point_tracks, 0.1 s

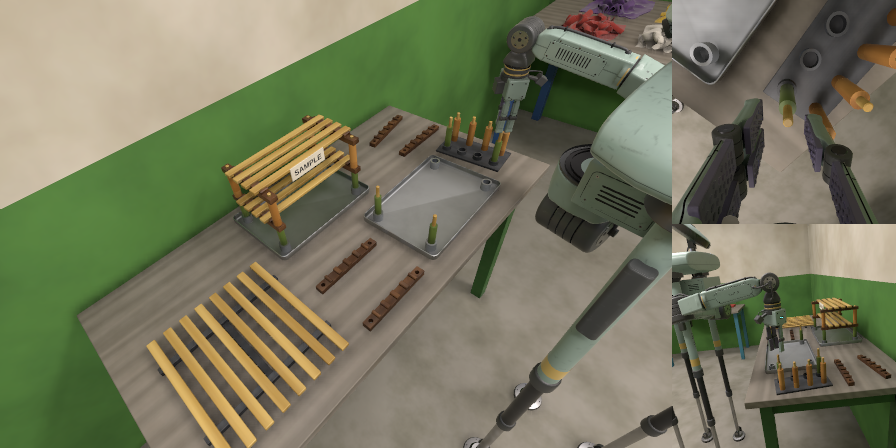R 494 -301 1082, 9 68 72, 4 -73 68, 34. Base. Camera 1552, -10 -68 -73
0: (511.7, 82.6, 0.996)
1: (503.9, 126.5, 1.064)
2: (499.0, 116.8, 1.101)
base: (0.000, 0.000, 0.000)

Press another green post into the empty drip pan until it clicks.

0: (513.4, 82.2, 0.998)
1: (505.6, 125.9, 1.067)
2: (500.7, 116.2, 1.103)
